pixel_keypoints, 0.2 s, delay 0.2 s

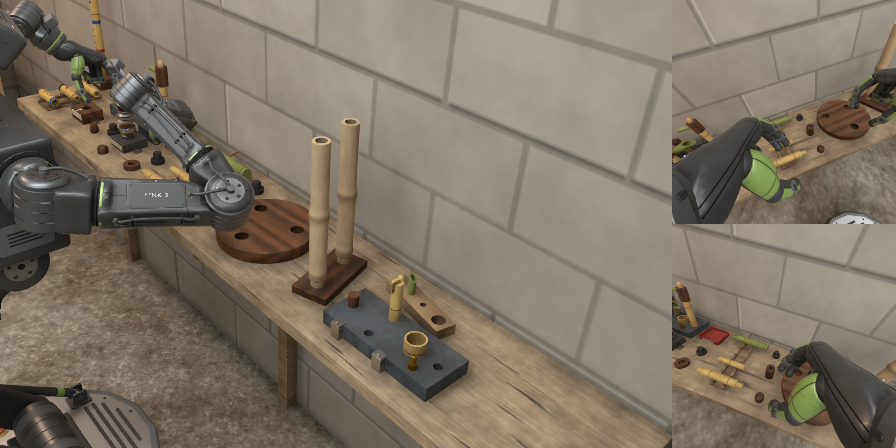R -374 -198 1602, -26 55 79, 76 -39 52, 43, tips 15 18 124, 24 76 125, 6 75 125, -10 40 66, -22 39 59. L -554 -304 1682, 25 95 21, -76 32 -57, 50, tips 15 -14 124, 23 -79 126, 6 -79 125, -10 -40 66, -21 -39 60. Base. Camera 971, 4 -85 -53

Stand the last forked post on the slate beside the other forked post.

R340325541327384541347371538t501500500i500500500m500501500r500500500l500500499 L249230500253311501278302499t500500500i500500500r500500499l500500499
